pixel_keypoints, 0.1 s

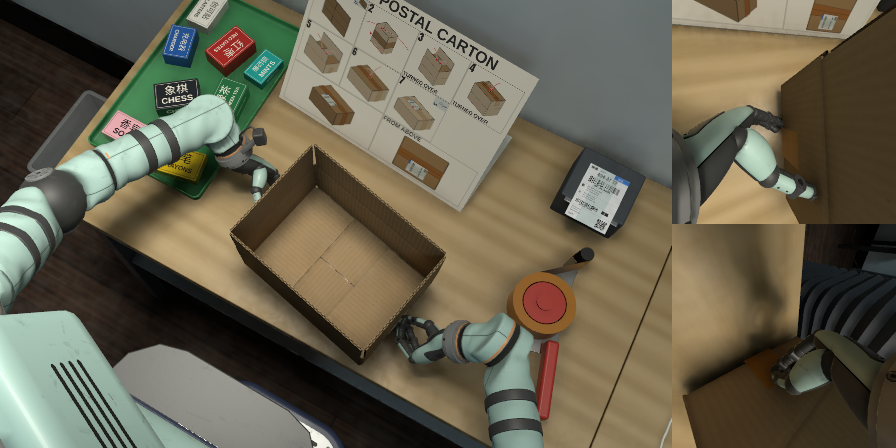R 117 164 1200, -43 -52 74, -58 79 22, 0, tips 13 35 102, 18 42 106, 4 34 100. L -106 -24 1260, 30 95 9, -35 19 -92, 81, tips 12 11 102, 18 -90 104, 3 -90 105. Base. Camera 1245, 1 -35 -94

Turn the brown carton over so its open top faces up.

R612724503577646503570659503t500501500i500498500m497508505 L415379509423482507447470507t504496501i502507502m500500500 B500500500
